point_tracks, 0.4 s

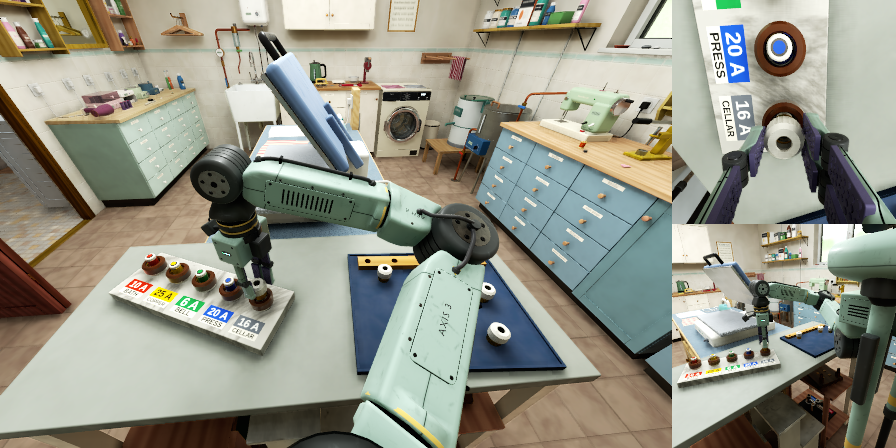R -165 122 506, 0 80 60, 38 -55 74, 34. Base. Camera 504, 0 -80 -60
0: (242.4, 237.7, 0.434)
1: (247.0, 291.9, 0.486)
2: (263.2, 272.7, 0.526)
base: (0.000, 0.000, 0.000)

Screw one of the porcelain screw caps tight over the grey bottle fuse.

0: (243.5, 241.1, 0.439)
1: (248.8, 293.4, 0.493)
2: (263.2, 276.0, 0.529)
